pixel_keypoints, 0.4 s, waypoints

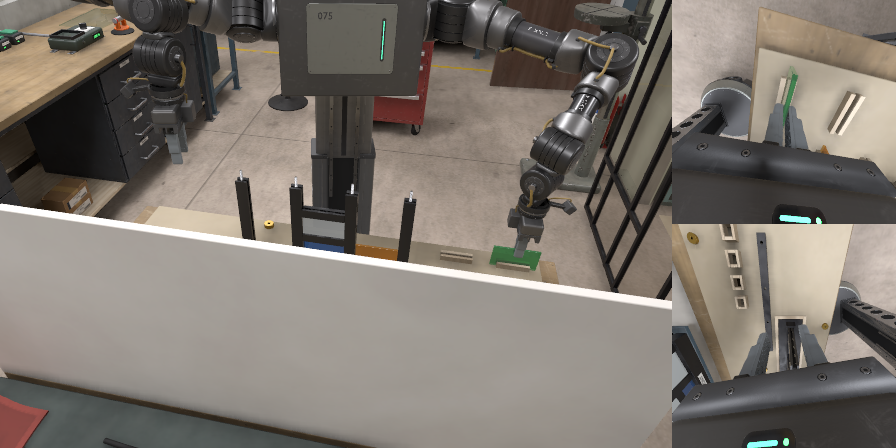R -335 -154 1061, -1 79 61, -3 -61 79, 41. L 450 66 1215, -2 78 62, -21 60 -77, 5. Base. Camera 1722, 1 -79 -62

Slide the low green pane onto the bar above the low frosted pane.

L697458477684522481684515476 B500500500
